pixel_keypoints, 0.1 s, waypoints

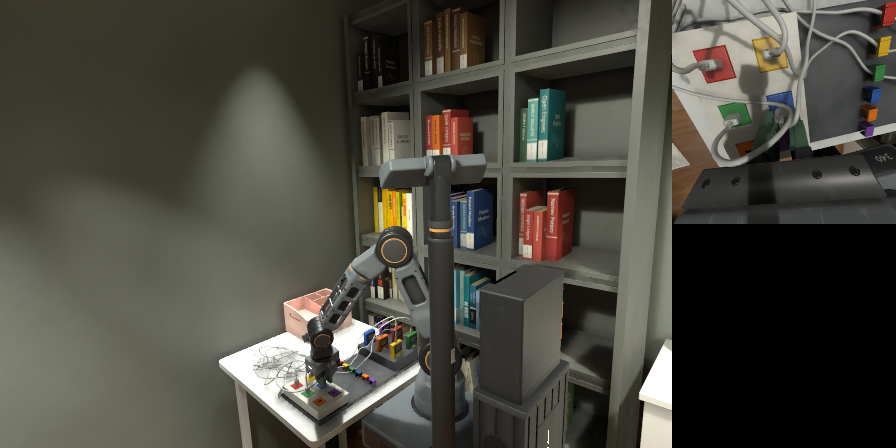R -36 484 1191, 5 90 44, 72 -33 60, 15. Base. Camera 762, -6 -98 -18

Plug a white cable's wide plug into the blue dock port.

R484687501484734503489727498 B500500500
